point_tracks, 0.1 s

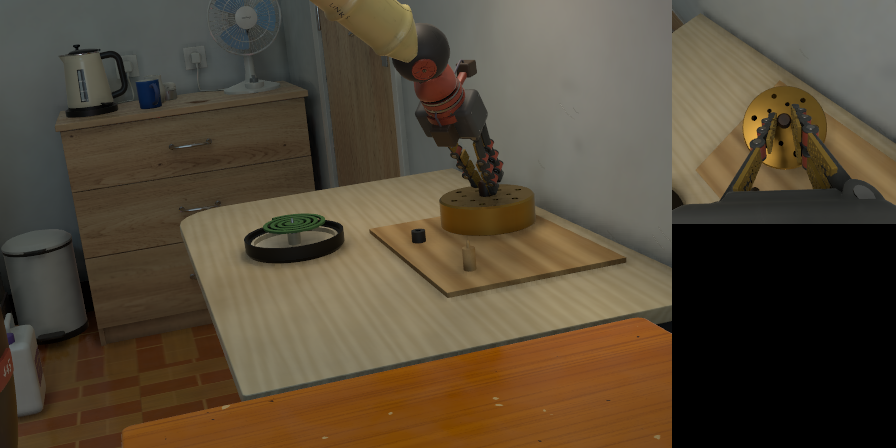R 238 -77 1447, 43 59 68, 82 6 -57, 22. Camera 417, -11 -96 -26
0: (457.2, 126.1, 1.365)
1: (470.3, 175.2, 1.459)
2: (494.3, 175.9, 1.435)

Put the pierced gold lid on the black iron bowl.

0: (456.9, 124.0, 1.364)
1: (476.2, 173.4, 1.452)
2: (487.7, 173.8, 1.440)
